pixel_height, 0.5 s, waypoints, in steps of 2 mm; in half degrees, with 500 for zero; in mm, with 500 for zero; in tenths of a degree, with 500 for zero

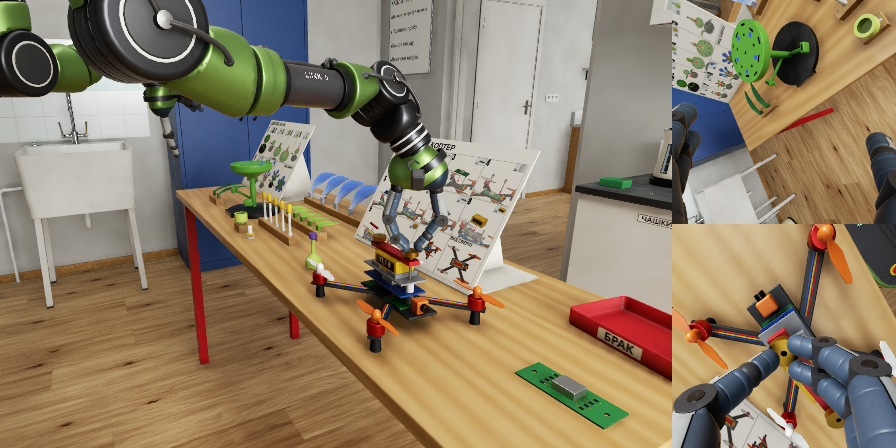R 120 227 690, -4 100 0, -100 -4 9, 6, tips 0 -12 146, 12 11 146, -12 10 146. L -390 83 1199, 21 70 68, -21 72 -66, 126, tips 0 75 145, 12 -74 147, -12 -74 147. Base. Camera 1148, 0 27 96, 100 1 0

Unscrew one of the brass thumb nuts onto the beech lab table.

R411242459501428497499t500502499i500501501m500501500 L185128532500500500500 B500500500
